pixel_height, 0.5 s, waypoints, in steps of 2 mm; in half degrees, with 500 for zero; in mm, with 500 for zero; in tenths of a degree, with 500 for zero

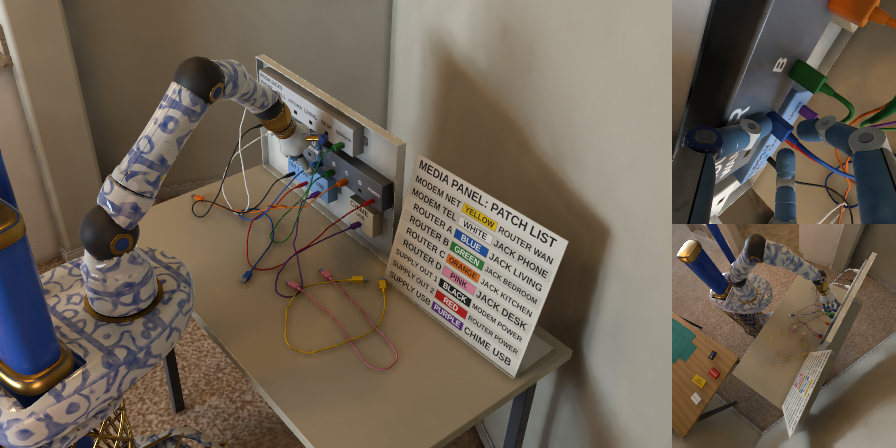R -60 1056 1668, 40 85 34, -70 52 -49, 25, tips 0 -21 147, 16 12 143, -17 12 143. Base. Camera 2030, 0 60 80, 100 0 0

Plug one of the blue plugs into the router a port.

R295152509509492497499t500501499i500499502m500500501 B500500500
